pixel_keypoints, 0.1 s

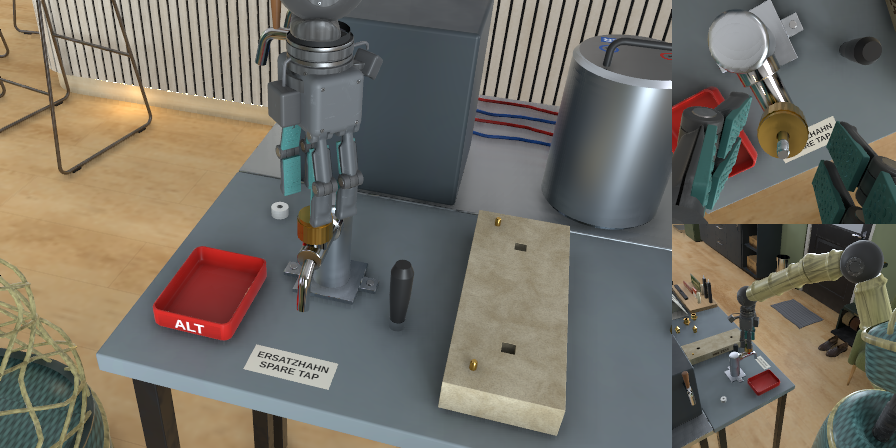R -20 -36 749, -3 81 59, 50 52 -69, 56. Camera 595, 3 -81 -59

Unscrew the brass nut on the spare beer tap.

R481329521474448523486507515
